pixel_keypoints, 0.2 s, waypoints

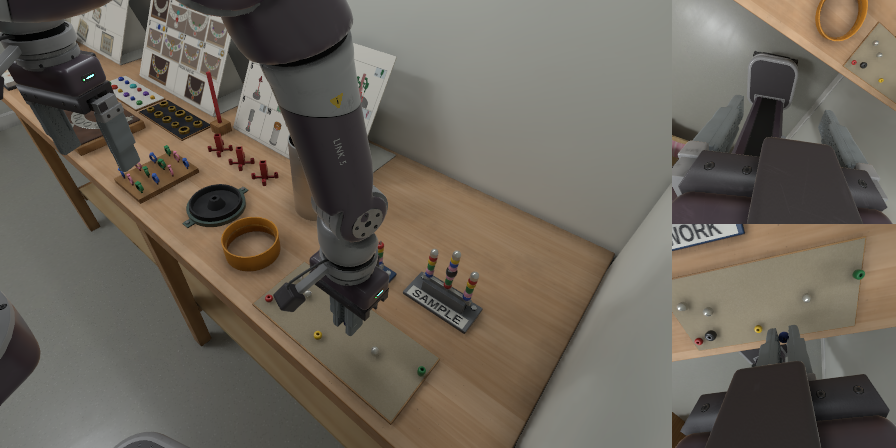R 17 139 580, 1 71 70, 75 46 -48, 13. L -318 -98 531, 1 71 70, 93 26 -27, 94. Base. Camera 592, -1 -71 -70

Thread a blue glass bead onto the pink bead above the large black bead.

R512498521504576516519592520 L216254501 B500500500
